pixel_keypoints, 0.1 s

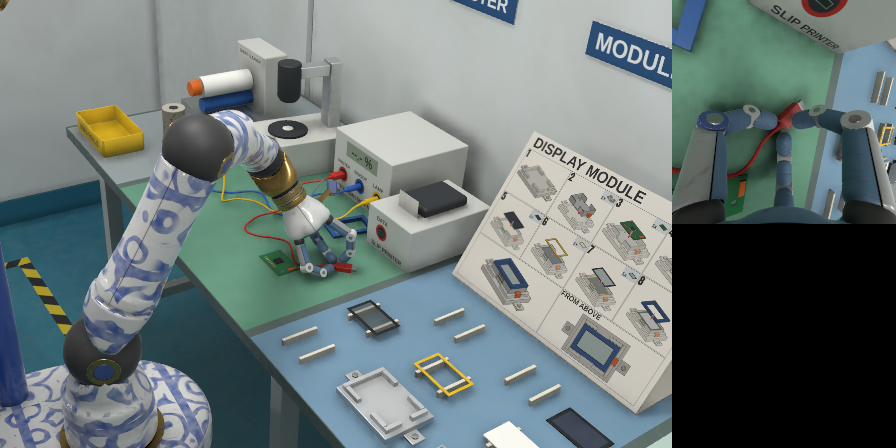R 2 77 1489, 53 78 34, 26 24 -94, 19, tips 0 -17 132, 16 9 133, -15 9 133. Base. Camera 847, 6 -85 -52

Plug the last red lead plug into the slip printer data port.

R466488501499559498503566503t500503500i496497500m504497500 B500500500
